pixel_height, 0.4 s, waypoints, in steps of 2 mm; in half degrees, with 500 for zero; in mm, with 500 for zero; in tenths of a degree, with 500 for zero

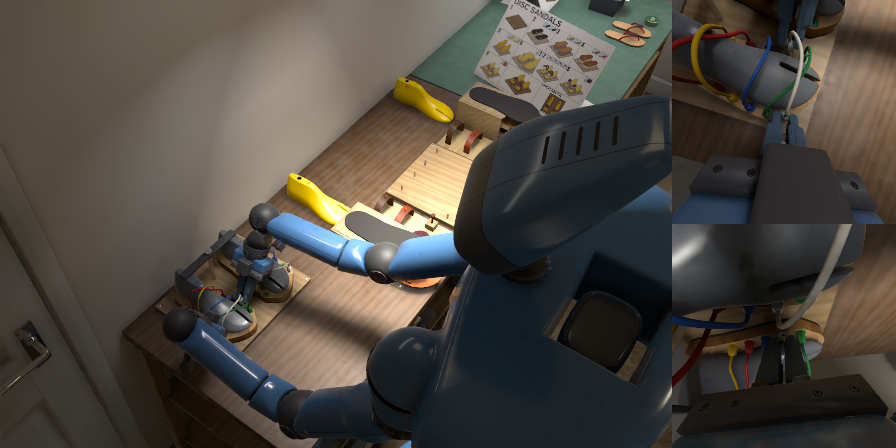R -230 1394 999, -27 87 -42, 85 1 -53, 11. L -280 1394 885, 21 87 45, 88 2 -47, 11. Base. Camera 2285, 0 75 67, 100 0 0

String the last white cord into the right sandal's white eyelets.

R243297441500500500489 L219335441500500500489 B500500500
